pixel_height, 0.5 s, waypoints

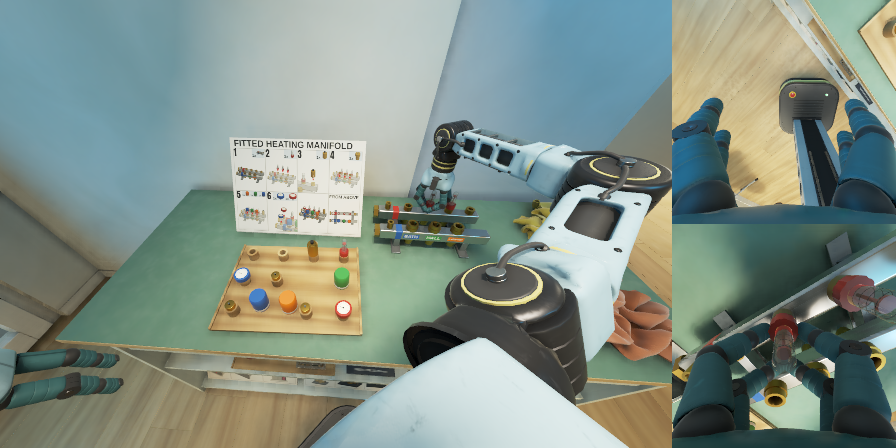R 289 445 544, 1 100 -1, 82 -1 -57, 20, tips 19 -18 130, 19 18 131, -19 6 127, -19 -4 127. L -347 342 34, 0 100 0, 75 0 66, 112, tips 19 66 131, 19 -66 131, -19 -66 131, -19 66 131. Base. Head -41 44. Camera 550, 0 69 72, 100 0 0

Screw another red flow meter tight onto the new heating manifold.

R425204106501552500485t499525488i500461476m500473481r500527481 L037415208500500500500 B500500500
